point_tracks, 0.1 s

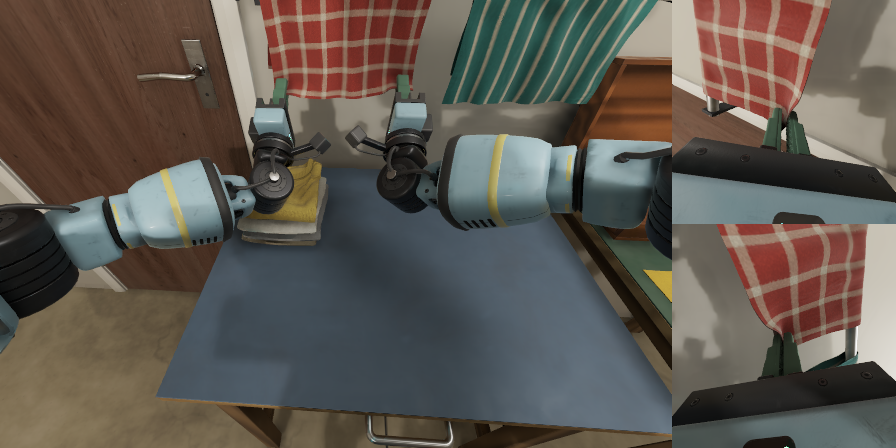R 120 -254 519, 5 -94 35, -2 -35 -94, 2. L -101 -253 537, 4 -94 34, 2 34 94, 8. Base. Head 3 46. Camera 1241, 0 -70 -72
0: (403.0, 138.7, 0.478)
1: (399.8, 88.5, 0.530)
2: (402.2, 78.6, 0.509)
10: (274.3, 142.1, 0.496)
11: (282.9, 94.0, 0.550)
12: (279.9, 82.2, 0.523)
base: (0.000, 0.000, 0.000)
head: (0.051, 0.797)

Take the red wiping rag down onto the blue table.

0: (403.1, 139.2, 0.473)
1: (399.7, 89.6, 0.527)
2: (402.4, 78.3, 0.503)
10: (273.7, 142.4, 0.492)
11: (282.3, 93.4, 0.544)
12: (279.8, 83.3, 0.522)
